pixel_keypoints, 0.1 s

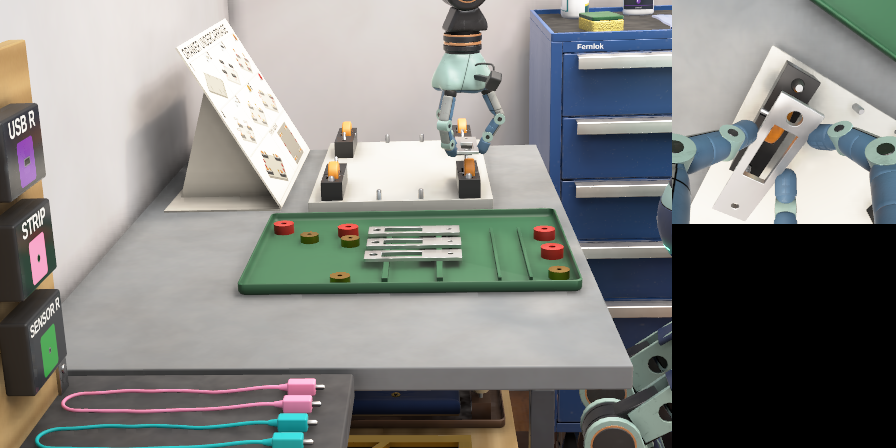R 200 -125 1783, 3 96 28, -100 0 8, 41, tips 0 -31 146, 23 15 145, -23 15 145. Base. Camera 1238, -4 -96 -28

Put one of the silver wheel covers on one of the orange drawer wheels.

R624273501638383501610384501t500506498i498495499m502495499 B500500500
